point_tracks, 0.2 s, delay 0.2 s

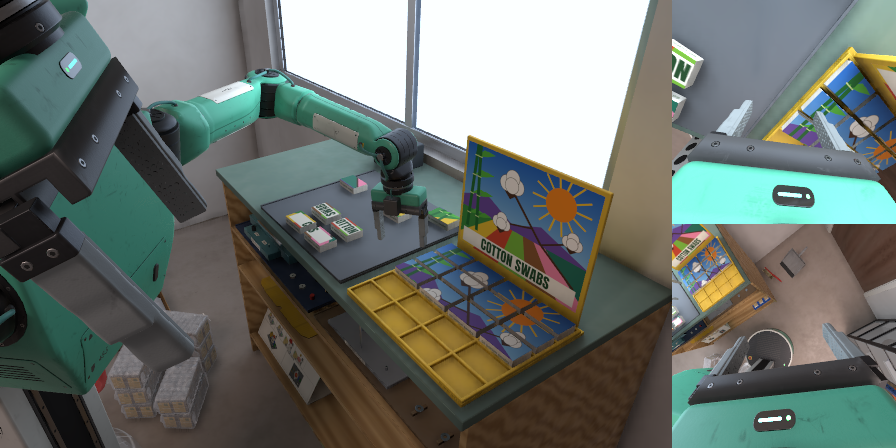R -88 19 274, 41 70 58, 16 57 -81, 110. L 147 29 1121, 13 87 47, 86 14 -49, 90. Base. Camera 673, -5 -86 -51
0: (-3.6, 62.5, 0.204)
1: (183.1, 195.4, 0.326)
2: (157.9, 350.4, 0.221)
10: (397.1, 187.3, 1.064)
11: (424.2, 239.9, 1.094)
12: (378.4, 232.3, 1.148)
base: (0.000, 0.000, 0.000)

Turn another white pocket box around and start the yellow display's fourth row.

0: (-3.1, 62.6, 0.204)
1: (183.4, 195.3, 0.326)
2: (158.4, 350.4, 0.222)
10: (381.8, 168.9, 1.147)
11: (407.0, 209.2, 1.216)
12: (362.9, 218.4, 1.204)
